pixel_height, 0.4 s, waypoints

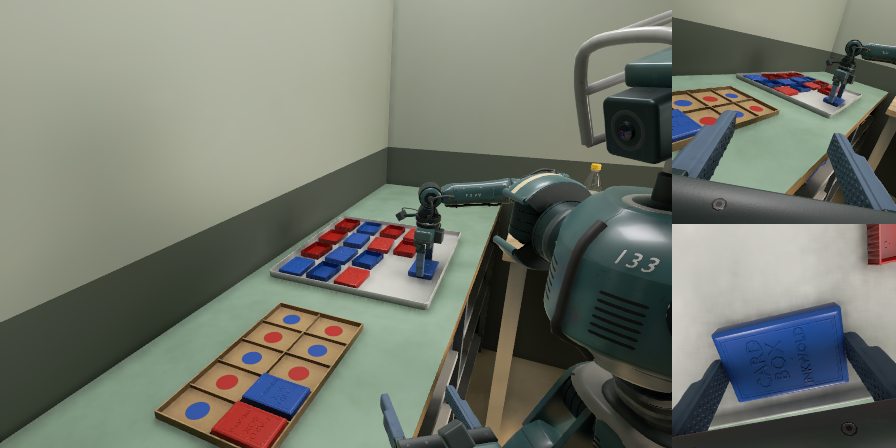R 255 521 1100, 0 100 1, 42 0 91, 98. L 110 406 439, -17 0 99, 99 0 17, 80. Base. Camera 549, 0 34 94, 100 0 0

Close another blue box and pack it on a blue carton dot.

R424260039499499499489 L418400142500500500500 B500500500
